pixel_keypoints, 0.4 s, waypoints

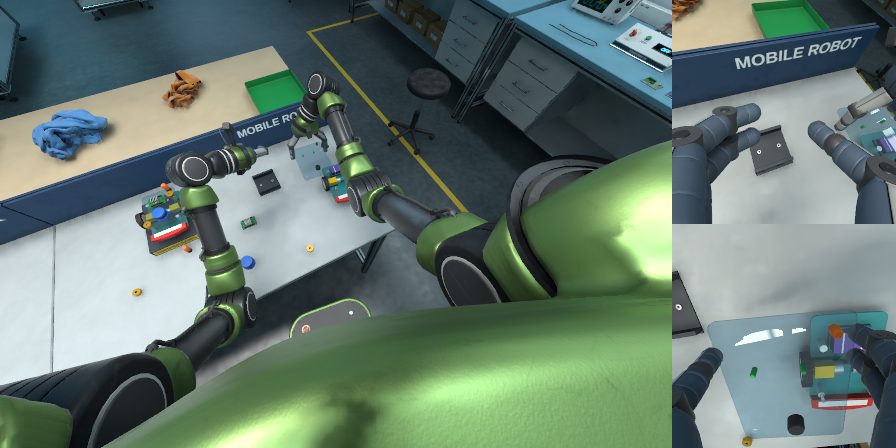R -102 -273 838, -1 43 90, 92 -35 17, 107, tips 0 -63 146, 12 61 147, -12 62 147. L -263 -229 688, -6 -48 87, 100 -7 3, 40, tips 0 29 145, 12 -28 147, -12 -28 146. Base. Camera 1633, 0 -43 -90

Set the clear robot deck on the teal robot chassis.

R468350500458397501487384498t500531501i500473502m500475502 L402401500426387500403388500t500500500i500500500m500500500 B456422500
